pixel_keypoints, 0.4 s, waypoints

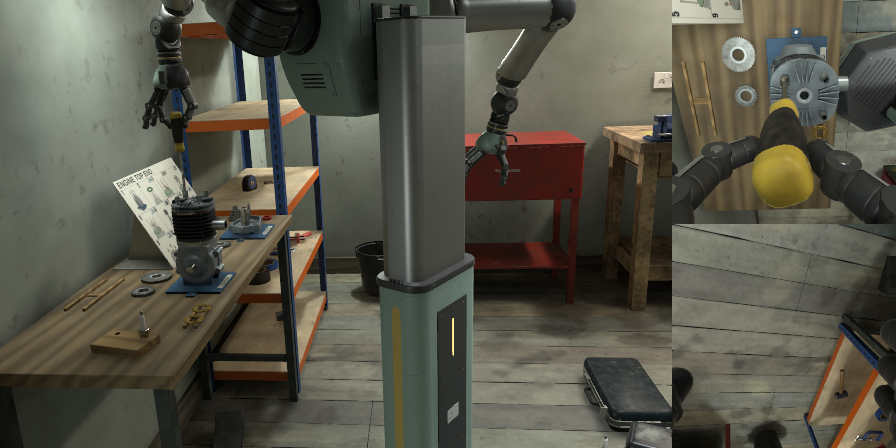R 439 -137 1870, -18 90 39, -97 -11 -21, 117, tips 0 -68 145, 23 67 147, 0 67 147, -23 67 147. L -413 -264 1614, 4 96 28, 97 2 -24, 25, tips 0 22 144, 23 -82 144, 0 -21 146, -23 -77 145. Base. Camera 596, -5 -96 -27

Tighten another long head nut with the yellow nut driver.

R655374500666435501622427500t500499500i500499500m500500500r500499500 L336271499347342501335342496t500474488i500500500m500538479r500500500 B500500500
